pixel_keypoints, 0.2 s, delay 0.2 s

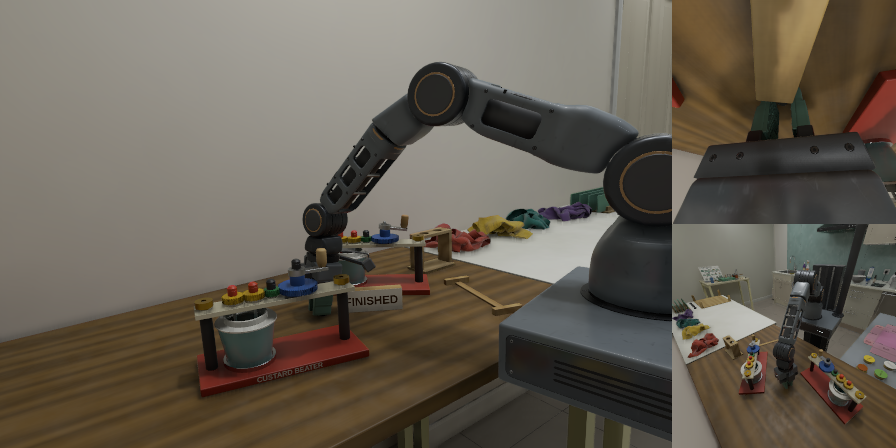R -34 176 914, -6 99 14, 36 16 -92, 18. Base. Camera 365, -6 -98 -19

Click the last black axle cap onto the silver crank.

R486540500481618494485625506 B500500500
